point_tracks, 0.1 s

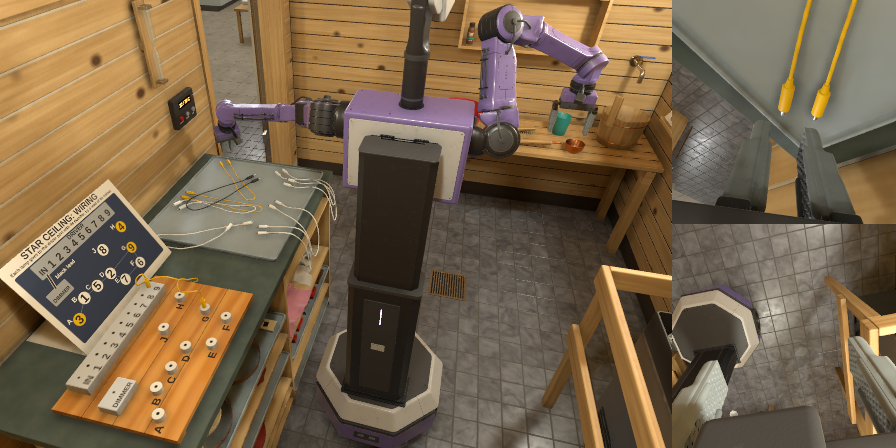R 737 -303 1464, -1 79 62, 96 17 -20, 94. L -451 -313 1911, -18 54 83, -88 28 -38, 23. Base. Camera 1023, 1 -79 -62
0: (579.2, 91.4, 1.390)
1: (547.6, 125.5, 1.476)
2: (585.9, 129.9, 1.453)
10: (225.9, 127.3, 1.812)
11: (221.4, 148.9, 1.903)
12: (231.3, 146.6, 1.919)
base: (0.000, 0.000, 0.000)

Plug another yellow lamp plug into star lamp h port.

0: (579.1, 91.4, 1.390)
1: (547.6, 125.4, 1.476)
2: (585.8, 129.9, 1.452)
10: (226.9, 130.3, 1.816)
11: (221.7, 150.5, 1.910)
12: (231.6, 148.2, 1.926)
